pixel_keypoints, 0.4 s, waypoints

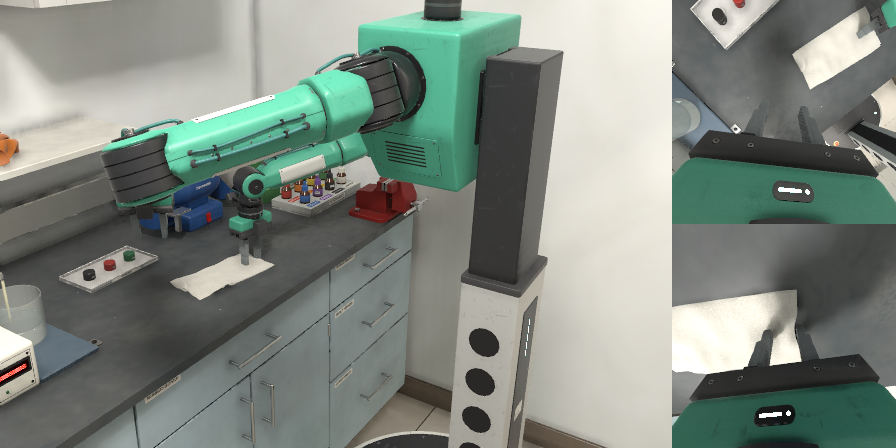R -223 89 1870, -3 93 37, 63 -27 73, 35. L -403 17 1549, -5 73 68, 99 -4 12, 45. Base. Camera 832, 1 -92 -39

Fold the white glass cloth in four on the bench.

R413487499407554500419547496 L309448500 B500500500
